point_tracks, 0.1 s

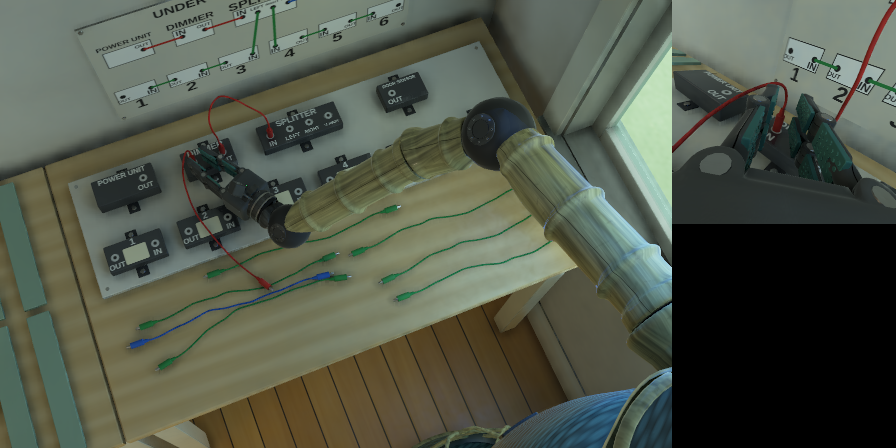R -271 -123 1634, -78 -56 29, 62 -73 28, 24. Camera 1571, 0 -35 -94
0: (246.1, 194.5, 1.600)
1: (194.6, 170.0, 1.628)
2: (209.1, 154.6, 1.640)

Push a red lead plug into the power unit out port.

0: (259.0, 201.6, 1.559)
1: (208.6, 177.4, 1.599)
2: (224.2, 162.8, 1.613)
